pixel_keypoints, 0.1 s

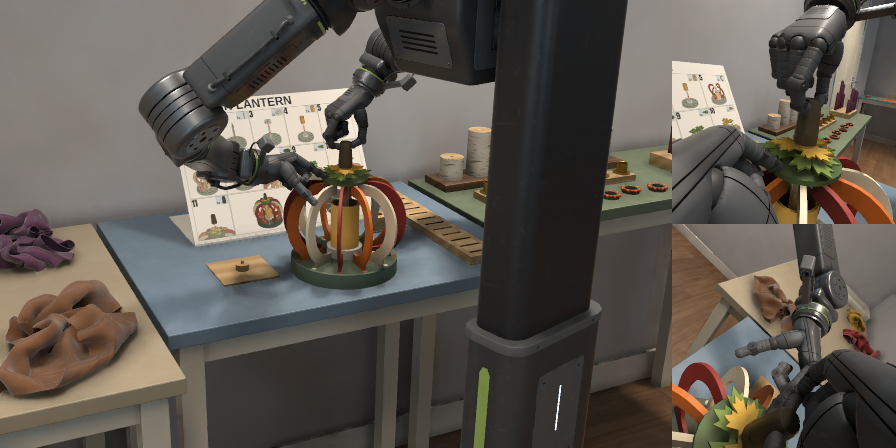R 17 -136 1624, -2 94 34, -88 15 -44, 9, tips 16 24 90, 15 54 91, 5 38 53, -9 36 47, -18 35 43. L -34 -67 1594, 79 57 21, -18 54 -82, 54, tips 13 7 104, 13 -84 106, 5 -36 62, -8 -33 56, -18 -33 50. Base. Camera 1472, 1 -94 -35

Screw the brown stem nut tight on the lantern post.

R510296501512391500503393502t499523486i505478484m500500500r500499500l500500500 L427387502476462499484430503t500500500i494494496m500499500r500500500l500500500
